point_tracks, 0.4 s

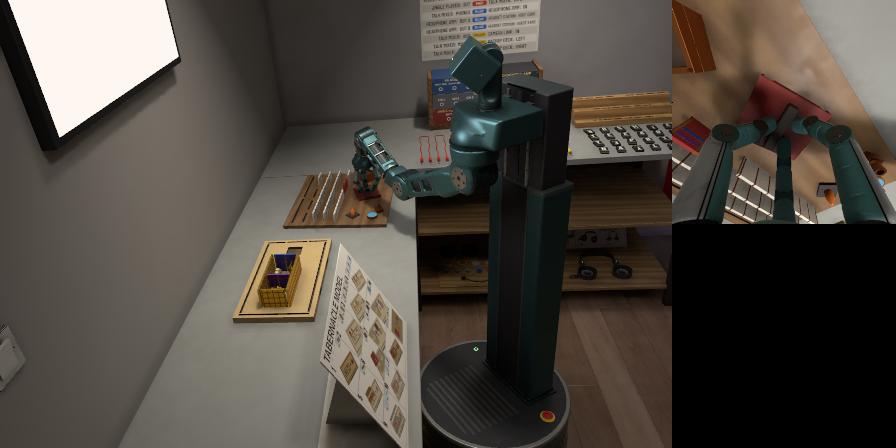R 120 -142 2183, 12 87 48, 16 46 -87, 20, tips 0 -20 153, 16 9 153, -15 9 153. Base. Camera 992, -11 -87 -48
0: (363.0, 158.0, 2.124)
1: (364.7, 184.4, 2.200)
2: (366.9, 188.6, 2.165)
3: (0.000, -0.020, 0.153)
4: (0.016, 0.009, 0.153)
5: (-0.015, 0.009, 0.153)
base: (0.000, 0.000, 0.000)

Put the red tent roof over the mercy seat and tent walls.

0: (363.0, 158.0, 2.125)
1: (365.2, 185.2, 2.193)
2: (366.5, 187.8, 2.172)
3: (0.000, -0.012, 0.150)
4: (0.007, 0.004, 0.149)
5: (-0.006, 0.003, 0.149)
